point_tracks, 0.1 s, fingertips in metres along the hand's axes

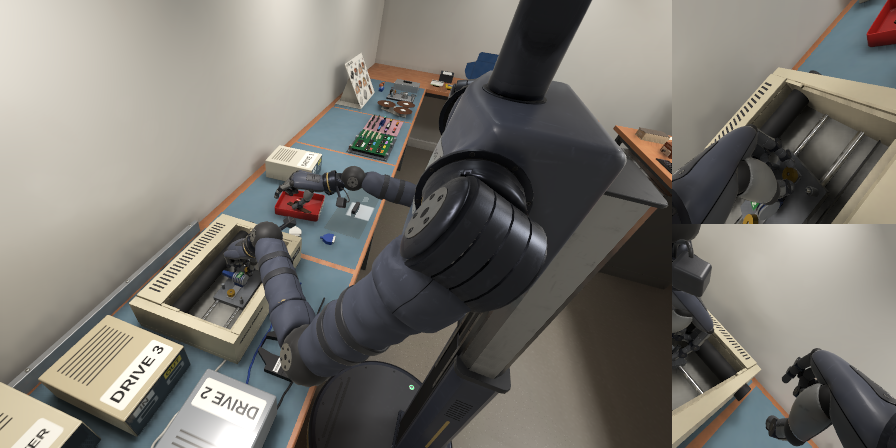R -154 -72 984, -64 52 57, -77 -48 -43, 32, tips 15 14 124, 15 79 125, 6 43 74, -10 41 66, -21 39 59. L -256 127 913, -10 77 63, 80 44 -41, 4, tips 9 -32 126, 25 -57 125, 7 -45 70, -10 -41 63, -21 -41 56. Base. Camera 764, 10 -77 -63
0: (308.3, 176.6, 0.916)
1: (292.4, 204.0, 0.995)
2: (278.6, 195.5, 0.973)
3 thumb: (0.015, 0.014, 0.124)
4 index: (0.015, 0.079, 0.125)
5 middle: (0.006, 0.043, 0.074)
6 ring: (-0.010, 0.041, 0.066)
7 little: (-0.021, 0.039, 0.059)
10: (242.9, 236.2, 0.837)
11: (249.4, 269.0, 0.908)
12: (243.7, 265.0, 0.918)
13 thumb: (0.009, -0.032, 0.126)
14 index: (0.025, -0.057, 0.125)
15 middle: (0.007, -0.045, 0.070)
16 ring: (-0.010, -0.041, 0.063)
17 little: (-0.021, -0.041, 0.056)
base: (0.000, 0.000, 0.000)

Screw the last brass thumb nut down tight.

0: (308.2, 176.6, 0.916)
1: (292.4, 204.0, 0.996)
2: (278.5, 195.5, 0.974)
3 thumb: (0.015, 0.015, 0.124)
6 ring: (-0.010, 0.040, 0.066)
10: (243.0, 236.3, 0.838)
11: (249.0, 268.8, 0.910)
12: (244.2, 265.4, 0.918)
13 thumb: (-0.001, -0.034, 0.125)
14 index: (0.030, -0.057, 0.125)
15 middle: (0.007, -0.045, 0.069)
16 ring: (-0.010, -0.041, 0.062)
